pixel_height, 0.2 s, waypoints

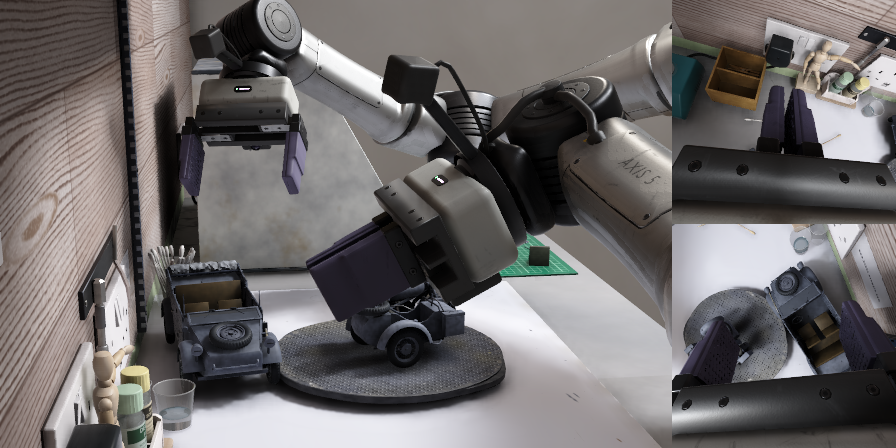R -98 178 948, -7 78 -62, -99 4 17, 94. L -1 177 576, -88 45 -15, -19 -4 98, 5. Camera 380, 0 23 97, 100 1 0

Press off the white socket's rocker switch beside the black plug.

R239175202 L289325169494501520496
